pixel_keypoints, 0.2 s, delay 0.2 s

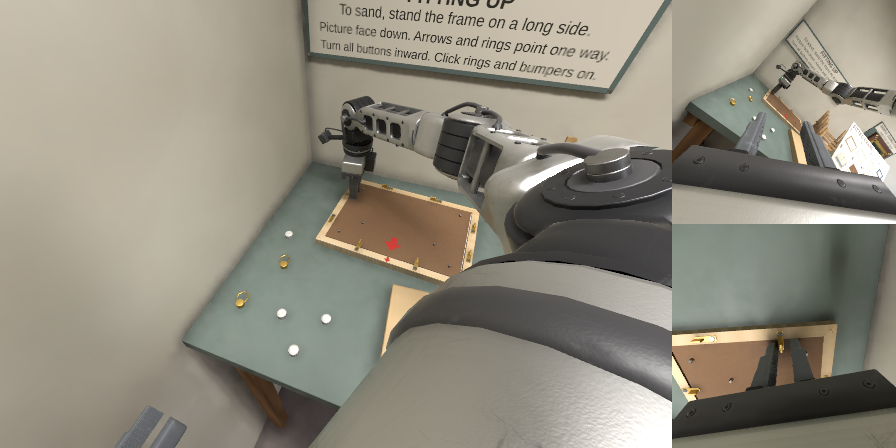R 48 -87 788, 0 70 72, 25 -69 67, 19. L -191 219 328, 37 -67 65, 78 -16 -61, 49. Base. Head -47 46. Camera 539, 0 -70 -72

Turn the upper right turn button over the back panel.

R519385493515453494519439493 L215925499
